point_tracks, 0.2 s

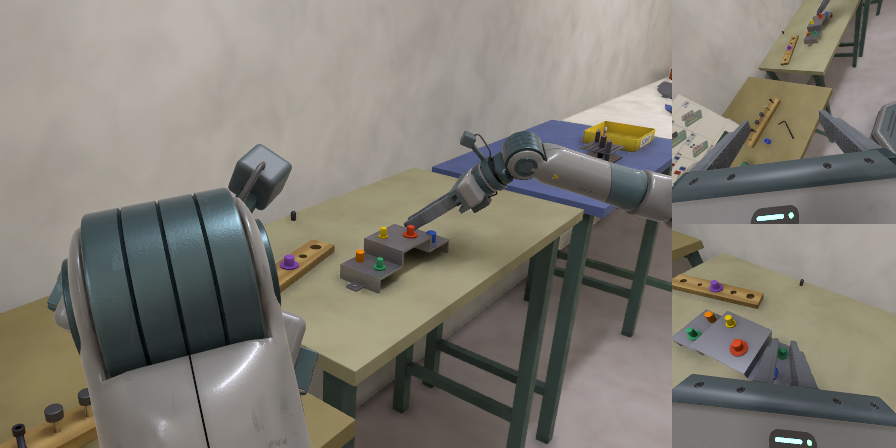R 159 -3 1298, -72 48 50, 37 -34 86, 20. L -113 99 499, -19 28 94, 94 34 8, 128. Base. Camera 544, 2 -93 -38
0: (460.8, 192.3, 1.238)
1: (409.9, 225.1, 1.280)
2: (415.2, 218.3, 1.315)
10: (185.9, 329.4, 0.386)
11: (279.8, 378.8, 0.505)
12: (99.8, 317.6, 0.492)
base: (0.000, 0.000, 0.000)

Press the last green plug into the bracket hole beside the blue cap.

0: (461.0, 190.9, 1.237)
1: (410.1, 223.8, 1.279)
2: (415.3, 217.0, 1.314)
10: (185.8, 329.8, 0.386)
11: (279.8, 379.0, 0.505)
12: (99.8, 317.9, 0.492)
